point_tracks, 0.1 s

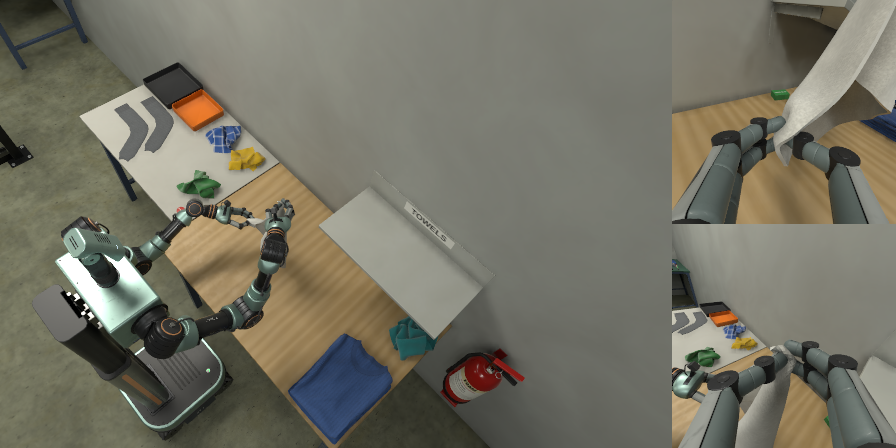R -195 -70 1644, 2 -67 74, 99 -8 -10, 0, tips 0 -4 141, 12 8 145, -12 9 145. L -363 -13 1963, 92 23 32, 3 78 -63, 0, tips 0 4 141, 12 -6 144, -12 -7 144. Base. Camera 1944, 10 -50 -86
0: (276.4, 226.2, 1.556)
1: (277.7, 203.7, 1.645)
2: (283.1, 203.2, 1.643)
3: (0.000, -0.004, 0.141)
4: (0.012, 0.008, 0.145)
5: (-0.012, 0.009, 0.145)
10: (221.7, 213.2, 1.924)
11: (249.5, 221.7, 1.956)
12: (250.0, 218.1, 1.969)
13: (0.000, 0.004, 0.141)
14: (0.012, -0.006, 0.144)
15: (-0.012, -0.007, 0.144)
base: (0.000, 0.000, 0.000)

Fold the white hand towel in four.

0: (278.6, 231.2, 1.562)
1: (279.8, 208.3, 1.651)
2: (285.3, 208.0, 1.650)
3: (0.000, 0.017, 0.127)
4: (0.012, -0.014, 0.133)
5: (-0.012, -0.013, 0.134)
10: (218.9, 210.7, 1.920)
11: (246.9, 218.6, 1.957)
12: (247.3, 214.5, 1.967)
13: (0.000, -0.017, 0.127)
14: (0.012, 0.014, 0.133)
15: (-0.012, 0.013, 0.134)
